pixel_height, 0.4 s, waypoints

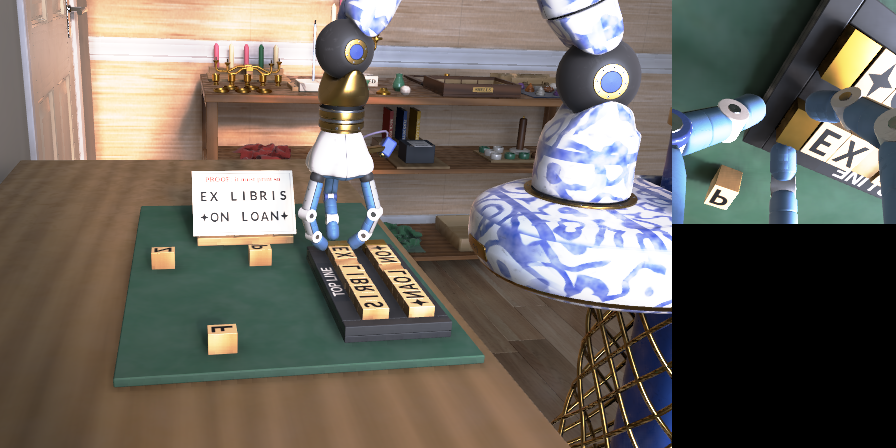R 15 329 936, 0 100 0, 21 0 -98, 31, tips 0 -22 146, 21 12 146, -22 12 146. Base. Camera 377, 1 32 95, 100 -5 0

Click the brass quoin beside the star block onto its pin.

R336233051499500500496t500500500i498499499m503499499 B500500500
